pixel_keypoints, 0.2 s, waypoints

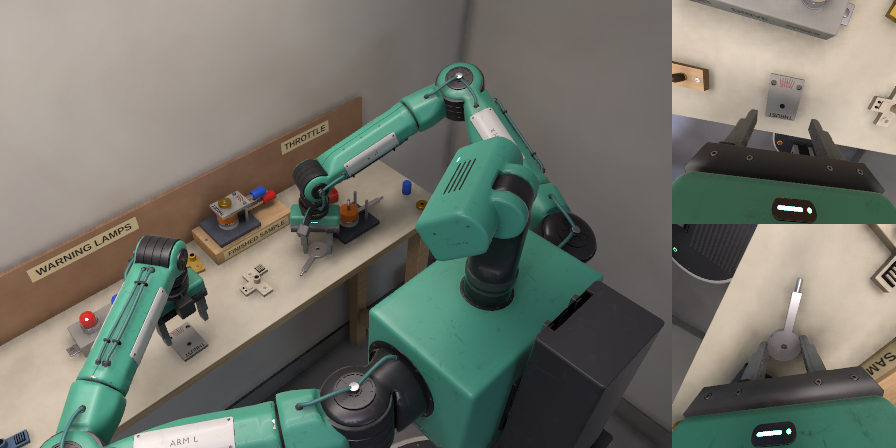R -44 57 1429, 3 72 69, -100 -1 5, 45. L -303 206 1202, 3 71 70, 72 -50 48, 76. Base. Camera 1041, -2 -72 -69

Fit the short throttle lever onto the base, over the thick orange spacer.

R478471492492527492469526492 L337594500 B500500500
